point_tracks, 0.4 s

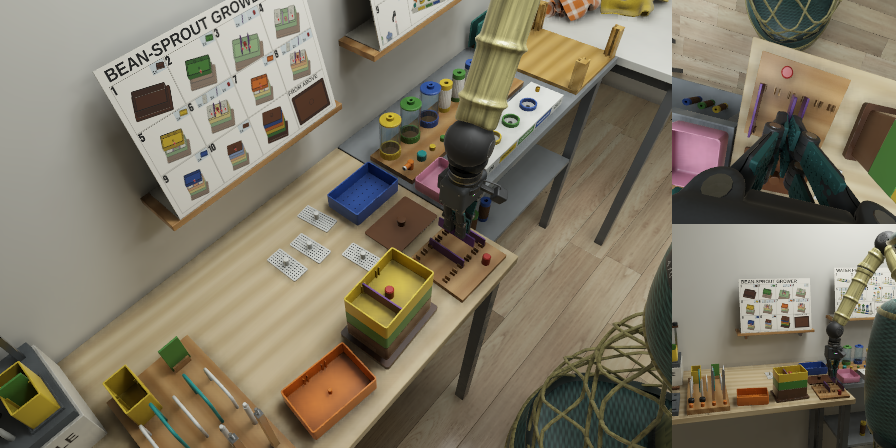R 254 2 1100, 8 63 77, -71 58 -40, 3. Base. Camera 1767, -8 -63 -77
0: (461.9, 184.6, 1.007)
1: (459.5, 221.0, 1.104)
2: (452.7, 227.4, 1.095)
base: (0.000, 0.000, 0.000)

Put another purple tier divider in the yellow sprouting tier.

0: (440.1, 185.2, 0.934)
1: (440.4, 225.2, 1.029)
2: (434.2, 231.4, 1.020)
